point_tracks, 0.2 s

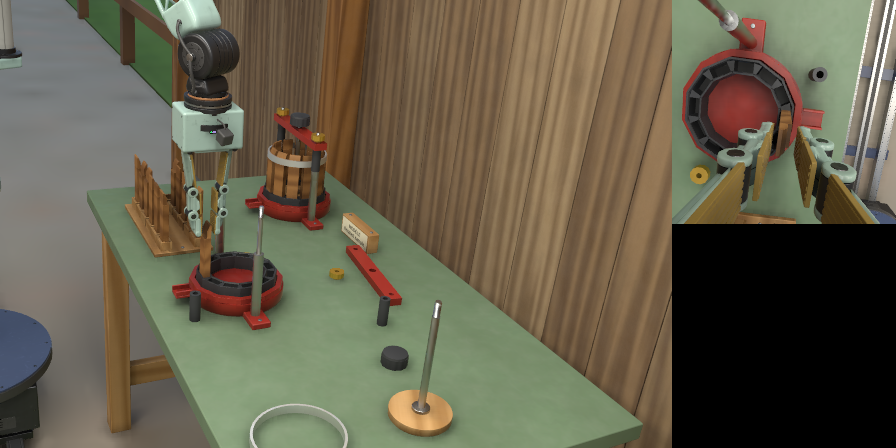R -261 -5 1572, -8 91 41, -90 11 -43, 25. Base. Camera 832, 9 -91 -40
0: (206.0, 164.6, 1.524)
1: (215.8, 219.5, 1.582)
2: (194.1, 221.9, 1.563)
base: (0.000, 0.000, 0.000)

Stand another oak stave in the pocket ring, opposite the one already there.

0: (204.4, 137.2, 1.515)
1: (215.9, 193.3, 1.575)
2: (189.8, 195.7, 1.552)
